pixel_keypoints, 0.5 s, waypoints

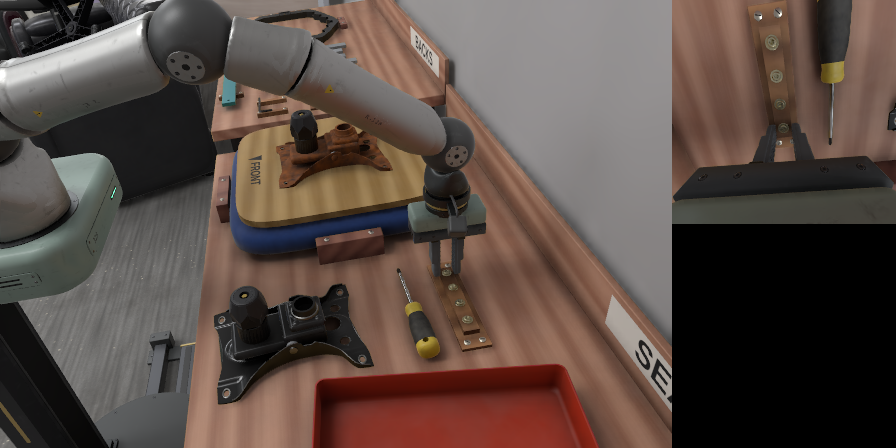R 181 69 889, 11 81 58, -99 14 -1, 22. Base. Camera 624, -11 -81 -58

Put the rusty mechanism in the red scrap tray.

R577401519591491517566497517 B500500500
